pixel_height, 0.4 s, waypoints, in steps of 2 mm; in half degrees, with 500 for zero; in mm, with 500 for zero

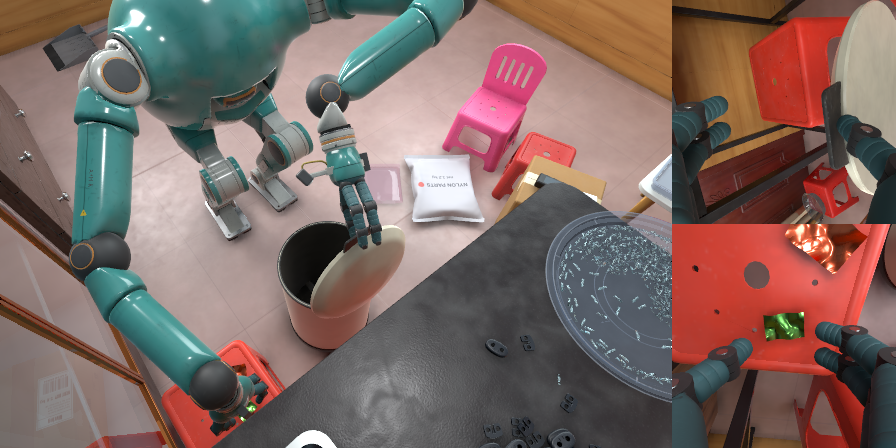R -192 908 138, 0 100 1, 65 -1 76, 50, tips 0 -34 146, 12 32 146, -12 32 146. L 42 594 365, 24 62 -75, -19 78 59, 87, tips 0 52 146, 12 -52 147, -12 -52 147. Camera 1242, 0 84 54, 100 0 0

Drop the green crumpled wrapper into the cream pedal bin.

R242407167500500499499t500500499i500500500m500500500 L374247326498500500501t500501500i500500500m500500500
